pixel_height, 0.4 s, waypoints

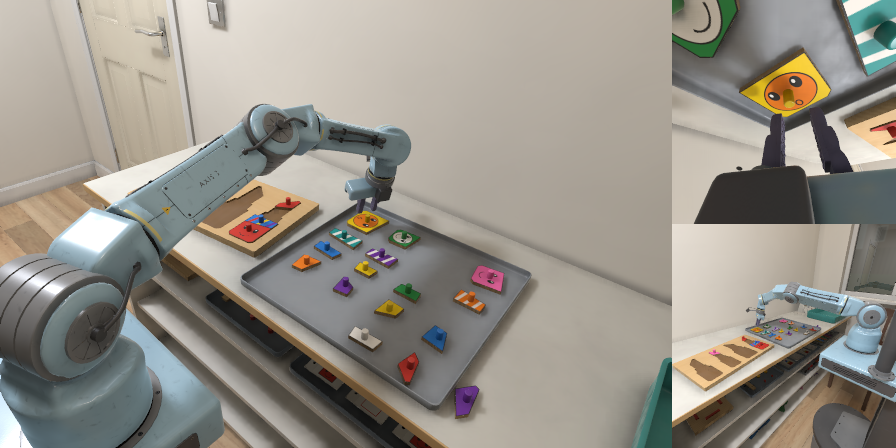R 112 578 963, -10 96 25, -93 0 -37, 26. Base. Camera 637, 2 55 83, 100 -4 0

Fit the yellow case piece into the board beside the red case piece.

R371212038500500500500 B500500500
